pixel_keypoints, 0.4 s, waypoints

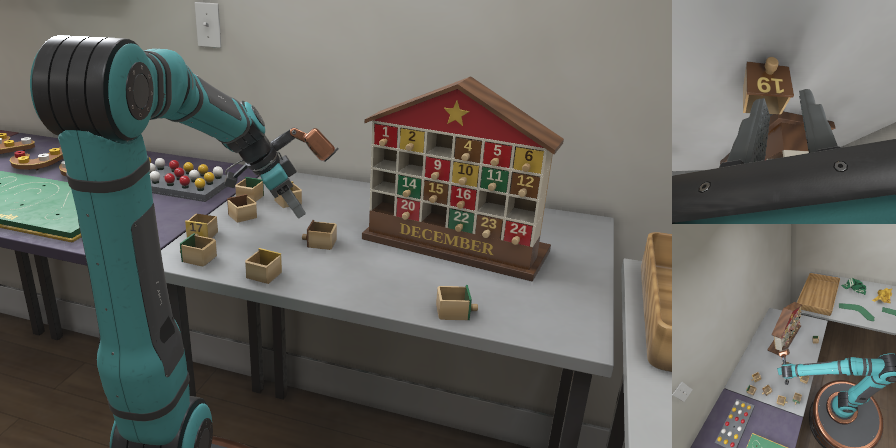R -85 -35 1459, 49 72 49, -26 -41 87, 30. Base. Camera 671, 1 -90 -43

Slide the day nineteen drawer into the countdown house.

R422414525455484502460470502 B500500500
